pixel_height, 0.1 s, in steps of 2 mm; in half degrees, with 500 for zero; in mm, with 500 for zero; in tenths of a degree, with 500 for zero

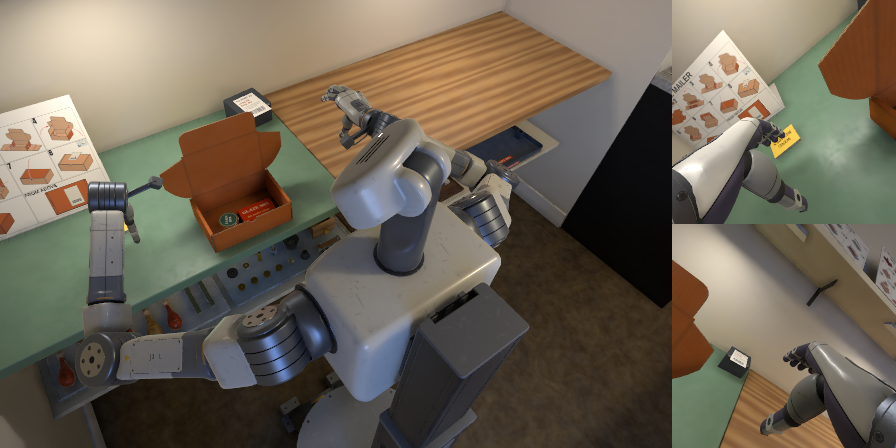R 18 782 1024, -36 77 53, -43 -64 63, 92, tips 15 -7 124, 21 100 125, 4 101 125, -13 101 122, -27 97 106. L -492 914 745, 1 100 -1, 57 -1 -82, 92, tips 15 7 124, 21 -100 126, 4 -101 125, -12 -101 122, -28 -100 104. Base. Camera 1873, 2 77 64, 100 -3 0

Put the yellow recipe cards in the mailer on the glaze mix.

R333115545500500500499t500500500m500501500r500500500l499504498 L117217472501495501501i500501500m500500499r500500500l500500501 B500500500
